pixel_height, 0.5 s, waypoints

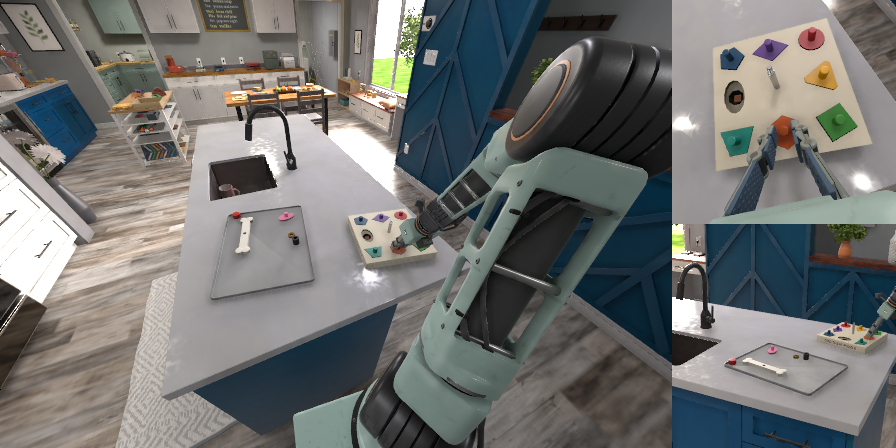R 225 566 547, -12 88 45, 97 0 25, 25. Base. Head -16 41. Camera 629, 0 65 76, 100 0 0

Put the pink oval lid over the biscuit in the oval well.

R395233104499500500500 B500500500
